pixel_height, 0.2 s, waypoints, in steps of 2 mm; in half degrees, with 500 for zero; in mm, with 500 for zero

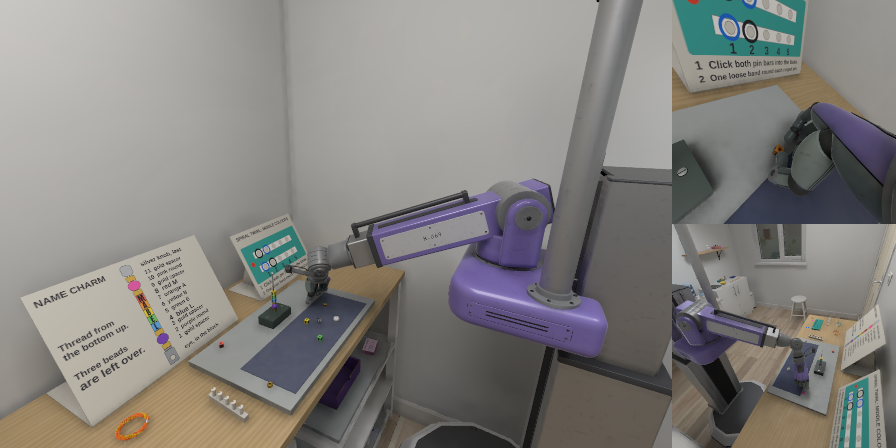R -91 569 949, -17 98 1, 7 0 100, 5, tips 18 31 103, 18 65 105, 6 36 87, -9 31 78, -18 32 70. Camera 1398, 0 30 95, 100 0 0

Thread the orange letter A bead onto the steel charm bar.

R308302408500499500499t500499500i500499499m500499499r500500500l500500500
